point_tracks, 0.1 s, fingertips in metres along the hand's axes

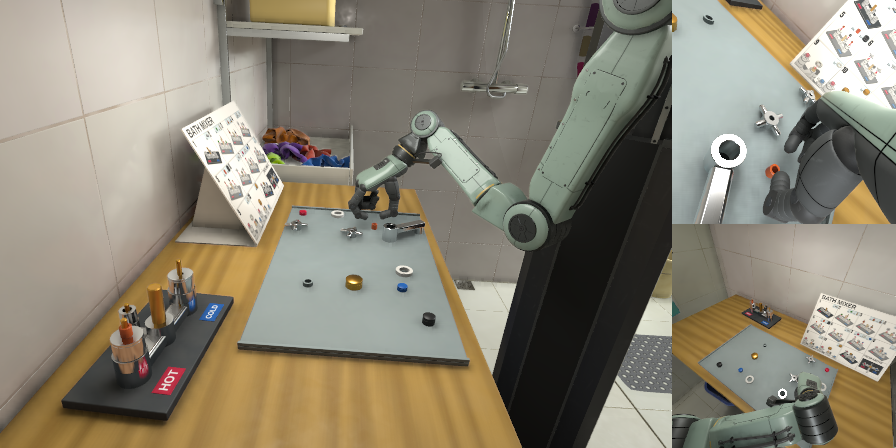R 95 -12 1064, -5 91 41, -98 3 -18, 16, tips 22 32 129, 23 80 130, 8 53 89, -13 49 80. Base. Camera 456, 5 -91 -41
0: (376.2, 173.3, 1.014)
1: (378.8, 218.1, 1.067)
2: (365.4, 218.5, 1.060)
3 thumb: (0.022, 0.032, 0.129)
4 index: (0.023, 0.080, 0.130)
5 middle: (0.008, 0.053, 0.089)
6 ring: (-0.013, 0.049, 0.080)
base: (0.000, 0.000, 0.000)

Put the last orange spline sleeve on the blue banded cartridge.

0: (375.8, 181.1, 1.023)
1: (377.6, 225.1, 1.075)
2: (365.6, 225.5, 1.069)
3 thumb: (0.022, 0.033, 0.129)
4 index: (0.023, 0.075, 0.130)
5 middle: (0.008, 0.052, 0.089)
6 ring: (-0.013, 0.049, 0.079)
